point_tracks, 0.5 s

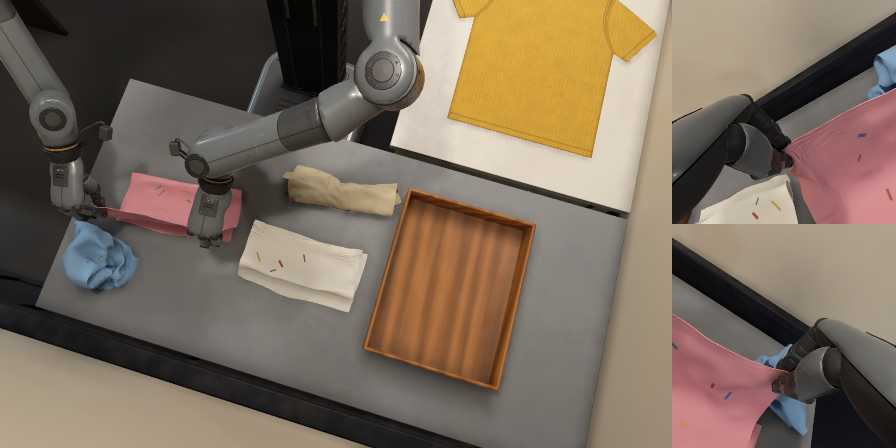R -500 -30 1052, 14 39 91, -20 91 -36, 0, tips 17 39 124, 24 52 125, 6 48 125, -13 47 121. L -274 17 1046, -13 35 93, 19 -91 37, 0, tips 14 -42 123, 24 -49 124, 6 -51 125, -13 -48 121. Base. Camera 1165, 0 -20 -98
0: (62.4, 182.4, 0.943)
1: (100.4, 204.6, 1.056)
2: (96.8, 213.1, 1.049)
3: (0.017, 0.039, 0.124)
4: (0.024, 0.052, 0.125)
5: (0.006, 0.048, 0.125)
6: (-0.013, 0.047, 0.121)
10: (197.8, 209.8, 0.934)
11: (206.1, 226.8, 1.049)
12: (203.4, 235.5, 1.042)
13: (0.014, -0.042, 0.123)
14: (0.024, -0.049, 0.124)
15: (0.006, -0.051, 0.125)
16: (-0.013, -0.048, 0.121)
base: (0.000, 0.000, 0.000)

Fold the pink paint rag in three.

0: (64.2, 187.1, 0.951)
1: (101.5, 208.8, 1.064)
2: (98.0, 217.3, 1.056)
3: (0.021, 0.068, 0.112)
4: (0.022, 0.034, 0.117)
5: (0.006, 0.040, 0.120)
10: (198.6, 214.2, 0.942)
11: (206.7, 230.7, 1.057)
12: (204.0, 239.4, 1.050)
13: (0.020, -0.066, 0.112)
14: (0.023, -0.033, 0.117)
15: (0.006, -0.043, 0.121)
